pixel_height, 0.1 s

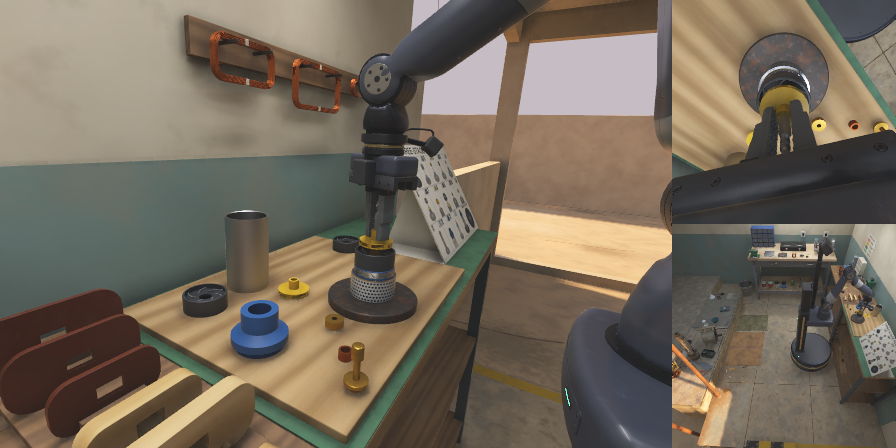R 73 146 535, 0 100 -1, 53 -1 -85, 17. Base. Camera 281, 1 25 97, 100 -4 0

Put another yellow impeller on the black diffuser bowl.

R376234129500500500494 B500500500
